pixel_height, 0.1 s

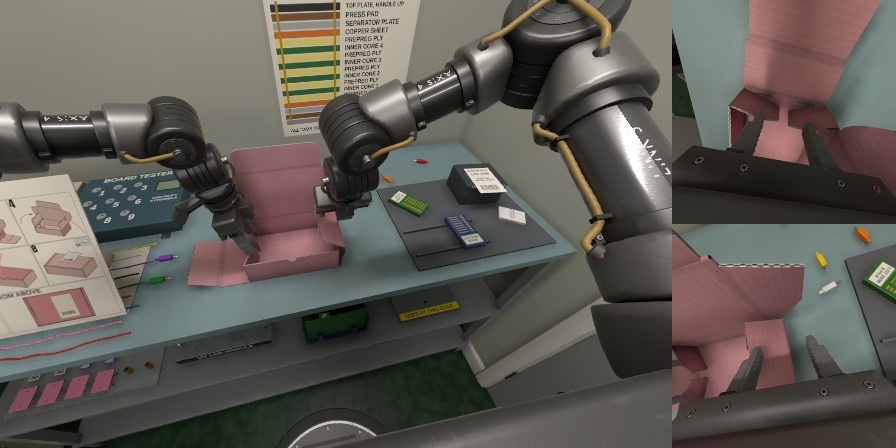R 2 422 442, -10 86 50, 98 0 19, 60. L -208 467 387, 14 99 4, -20 -1 98, 53. Base. Head -10 47. Camera 539, 0 73 68, 100 0 0

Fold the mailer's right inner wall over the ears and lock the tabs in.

R330213101503500500501 L248241063499500501501 B500500500
